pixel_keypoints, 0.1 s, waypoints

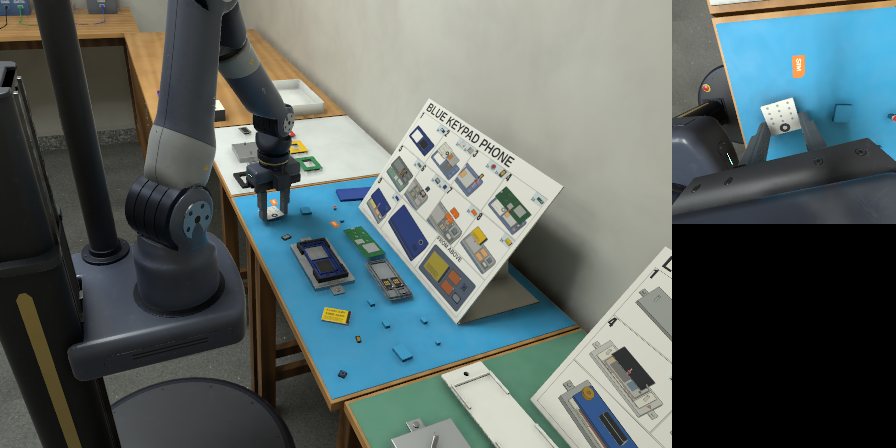R -142 -29 1193, -7 84 54, 81 -27 52, 43. Base. Camera 1460, 7 -83 -55

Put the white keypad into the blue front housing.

R440400484429476486451467483 B500499500
